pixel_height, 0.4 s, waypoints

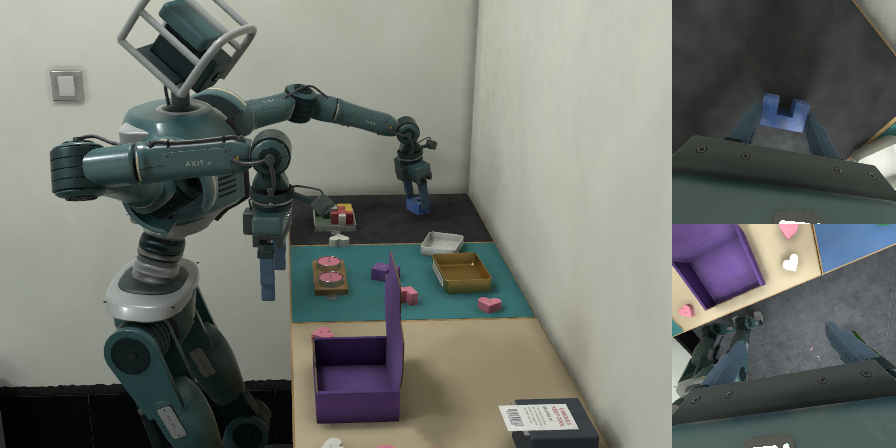R -98 628 1408, 0 100 0, -9 0 -100, 110. L 224 875 2479, 17 98 11, 50 1 -87, 58. Base. Camera 929, 0 36 93, 100 0 0

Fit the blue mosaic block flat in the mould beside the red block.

R273276301 L391186103498455502491 B500500500
